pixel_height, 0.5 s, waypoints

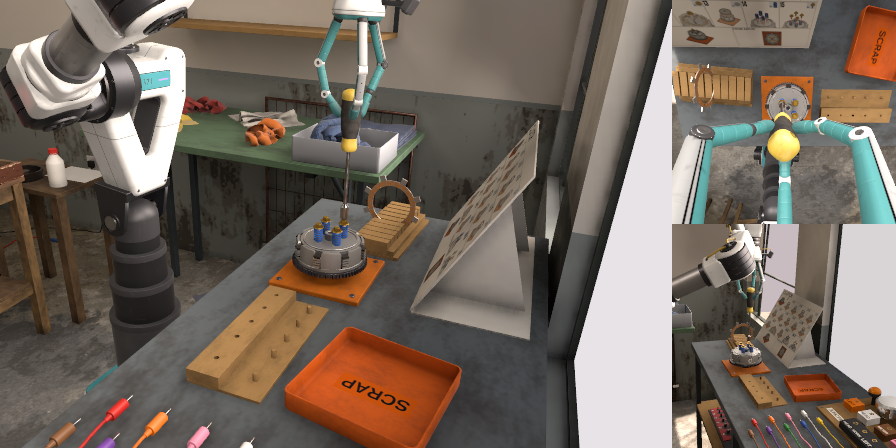R 34 175 878, -1 100 -2, -77 -2 -64, 26, tips 0 -20 199, 15 10 197, -17 11 199. Base. Camera 482, 2 40 92, 100 -4 0

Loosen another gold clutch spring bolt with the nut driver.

R349106315500593500486t499519495i485494495m527478487 B500500500
